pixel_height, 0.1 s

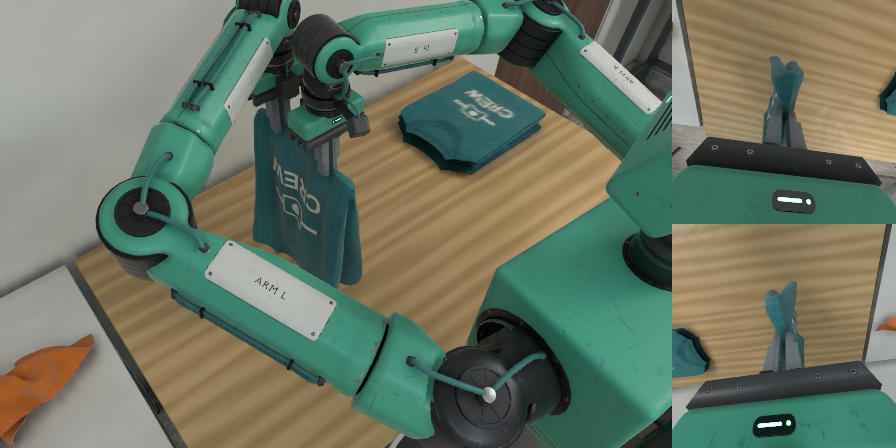R -11 592 615, 1 100 -1, -77 0 -64, 6. L -96 591 720, 0 100 0, 77 0 64, 8. Base. Camera 989, 0 77 64, 100 0 0

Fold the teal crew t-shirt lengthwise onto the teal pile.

R322160398500500500498 L275118399500500500497
